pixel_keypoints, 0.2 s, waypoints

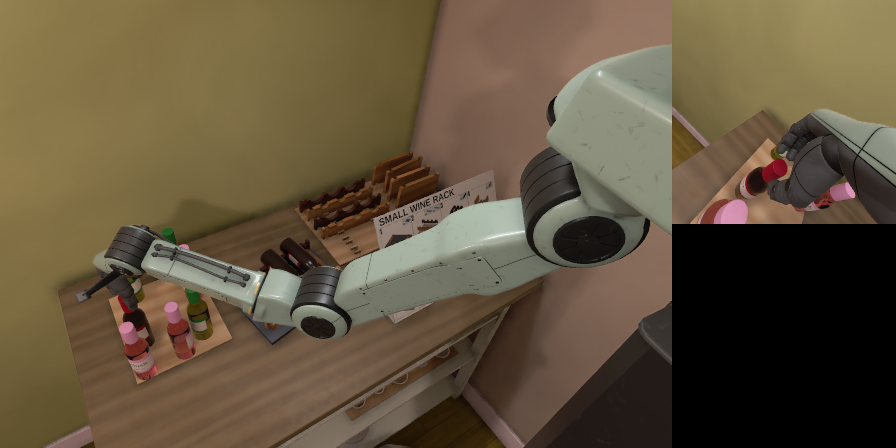R -461 154 972, -6 72 69, -68 -53 50, 44, tips 19 25 149, 31 88 150, 8 88 150, -13 48 79. Base. Camera 1012, 6 -71 -70

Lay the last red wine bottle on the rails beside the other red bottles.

R283537512302612501285581507t500492500i500508500m500508500r500500500 B500500500
